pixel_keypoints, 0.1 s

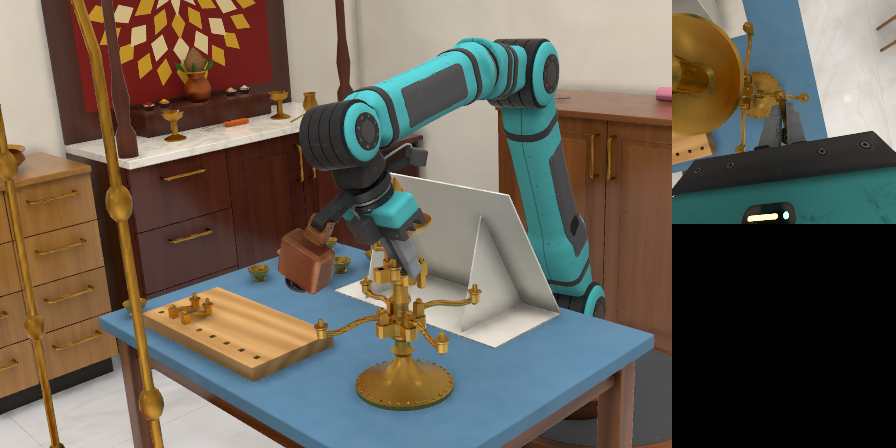R 101 60 1174, 43 77 46, 63 11 -77, 8. Base. Camera 642, -7 -95 -29

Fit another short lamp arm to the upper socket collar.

R558458485580556491592557499 B500500500
